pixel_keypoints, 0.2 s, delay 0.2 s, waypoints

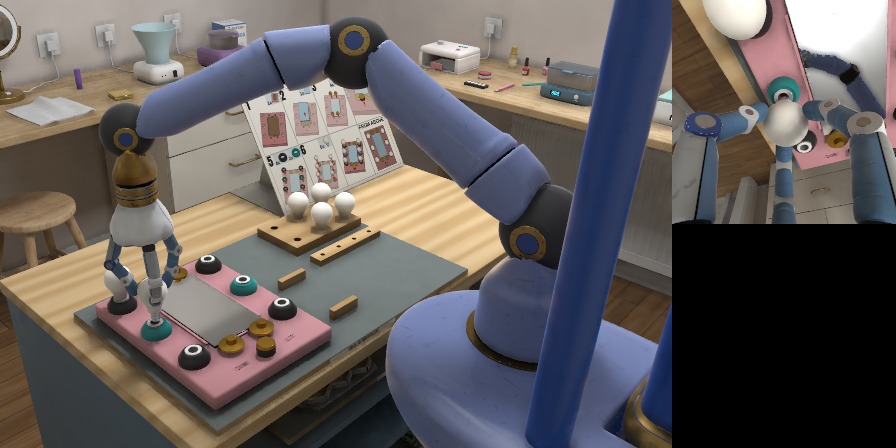R -282 97 1054, 0 89 45, 100 3 -7, 38, tips 0 -25 146, 24 14 146, -24 14 146. Base. Camera 696, 1 -89 -46

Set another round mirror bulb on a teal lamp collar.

R305499506302603505329605506t500509497i489494496m511494496 B500500500
